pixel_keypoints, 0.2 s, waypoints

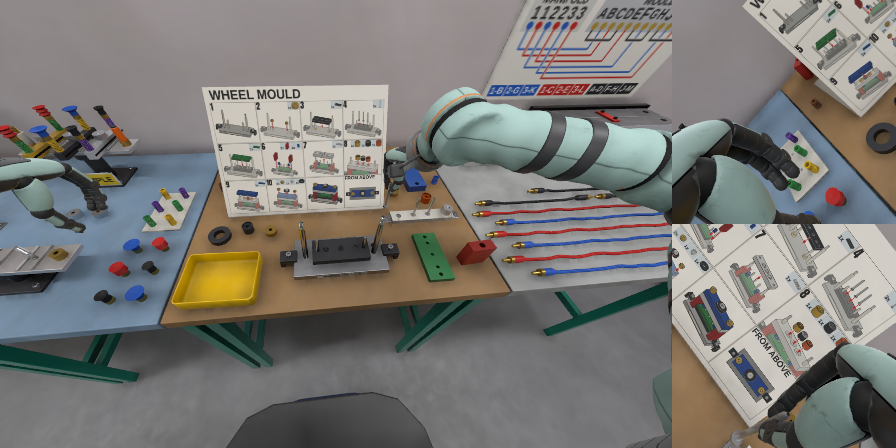R 115 -77 476, -2 64 77, -26 -74 61, 0, tips 13 32 104, 13 48 105, 5 37 59. L -368 -14 329, -2 64 76, 10 76 -64, 30, tips 13 -18 105, 20 -60 105, 6 -61 106. Base. Head -6 39. Camera 1304, 2 -64 -76

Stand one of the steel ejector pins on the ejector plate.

R546378449538465452533452462t500503499i500498499m500500501 L157370499239506496262466504t500500500i500501500m500500500 B500501500 E501500
